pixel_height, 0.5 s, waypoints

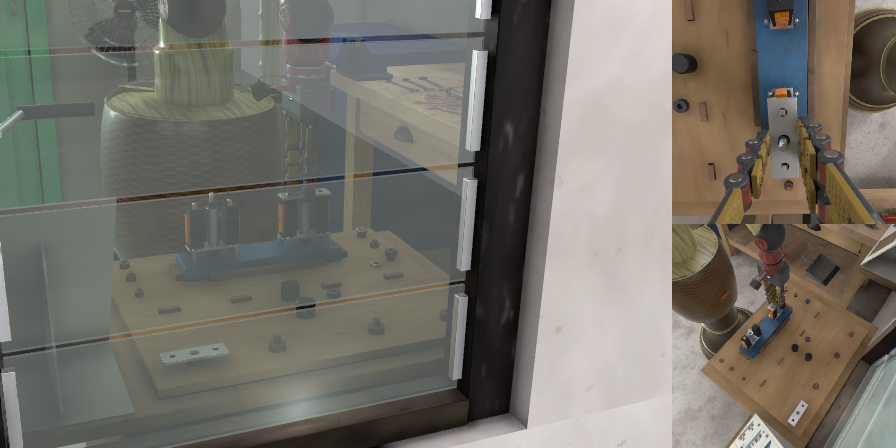R -41 453 1425, 0 100 0, -41 0 91, 27. Base. Camera 596, 1 34 94, 100 -2 0

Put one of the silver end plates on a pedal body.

R304188140500500500510 B500500499
